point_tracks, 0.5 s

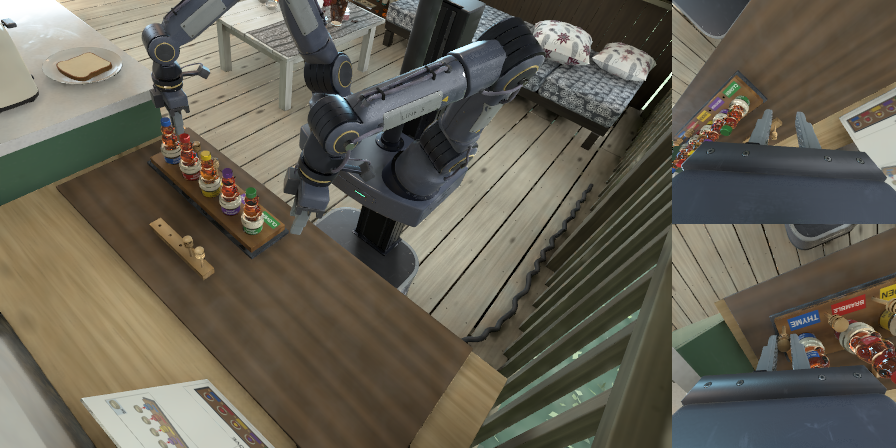R -420 -258 1059, -13 64 76, 55 68 -48, 18. L -75 -9 759, -33 63 71, 7 76 -64, 34. Base. Camera 1577, 13 -64 -75
0: (168.4, 84.9, 0.968)
1: (174.2, 121.7, 1.068)
2: (179.4, 129.7, 1.050)
10: (314.3, 173.5, 0.674)
11: (295.8, 229.4, 0.742)
12: (295.5, 208.1, 0.776)
base: (0.000, 0.000, 0.000)

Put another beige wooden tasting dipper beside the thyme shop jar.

0: (169.4, 88.0, 0.975)
1: (174.2, 122.9, 1.078)
2: (181.1, 133.7, 1.054)
10: (314.2, 173.7, 0.674)
11: (295.7, 229.5, 0.742)
12: (295.4, 208.2, 0.776)
